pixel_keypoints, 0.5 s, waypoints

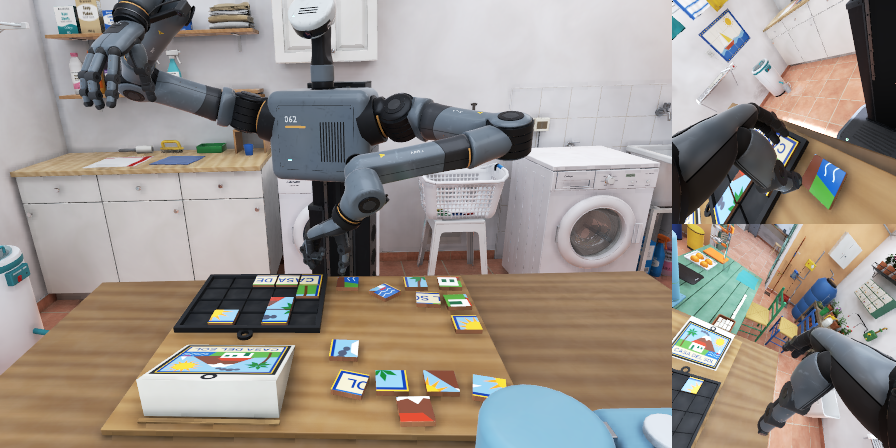R -377 -231 807, 3 94 34, -30 33 -90, 96, tips 17 -13 122, 29 106 123, 6 107 125, -18 107 121. L -19 94 1017, 1 93 35, 84 19 -51, 57, tips 16 -10 123, 27 -83 125, 6 -83 124, -13 -40 66. Base. Camera 497, -3 -94 -34

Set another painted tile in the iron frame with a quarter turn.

R281204500i500500500m500500500r500500500 L506490507525564518489563491t500499500i500500500r500500500 B500500500
